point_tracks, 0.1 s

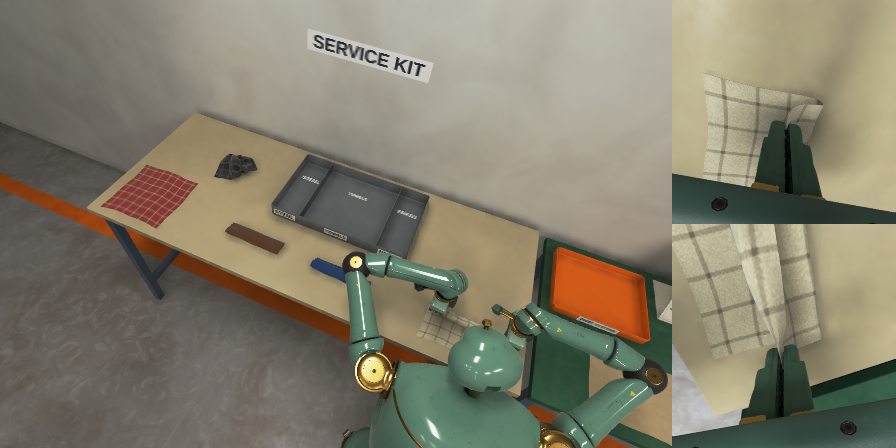R 561 380 1276, -1 53 85, 45 -76 47, 3. L 342 282 1325, -2 51 86, 45 -76 46, 2. Base. Camera 1287, 7 -62 -78
0: (519.6, 326.8, 1.174)
1: (503.5, 340.6, 1.270)
2: (505.2, 334.5, 1.281)
10: (443.3, 292.5, 1.222)
11: (435.3, 302.1, 1.331)
12: (433.2, 307.7, 1.320)
base: (0.000, 0.000, 0.000)

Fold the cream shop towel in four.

0: (517.0, 334.2, 1.169)
1: (501.0, 347.1, 1.266)
2: (502.8, 340.3, 1.278)
10: (440.1, 299.8, 1.217)
11: (432.5, 308.8, 1.326)
12: (430.5, 313.9, 1.317)
